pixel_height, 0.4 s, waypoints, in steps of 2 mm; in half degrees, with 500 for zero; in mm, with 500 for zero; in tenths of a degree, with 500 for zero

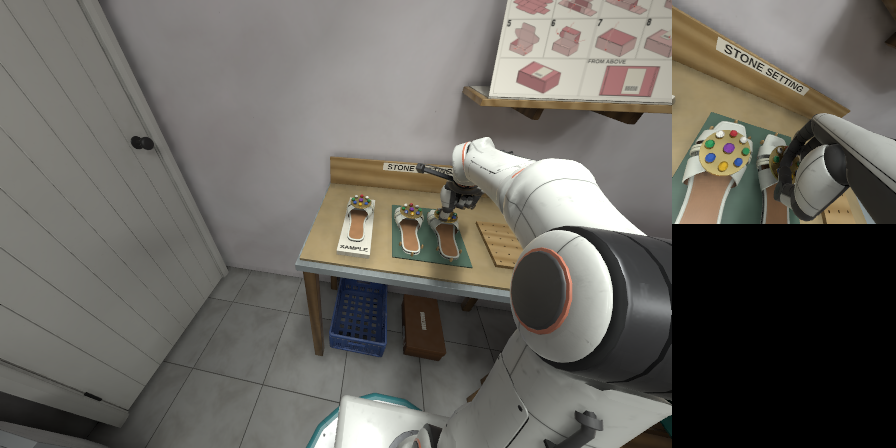R 364 467 602, 0 100 1, 54 -1 84, 0, tips 24 59 153, 27 74 154, 9 64 89, -15 61 79, -31 59 72. Base. Camera 1364, 0 64 77, 100 0 0

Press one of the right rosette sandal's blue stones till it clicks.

R443213454499500500500t503511496i501490496m500500501r500500500l501500500 B500500500
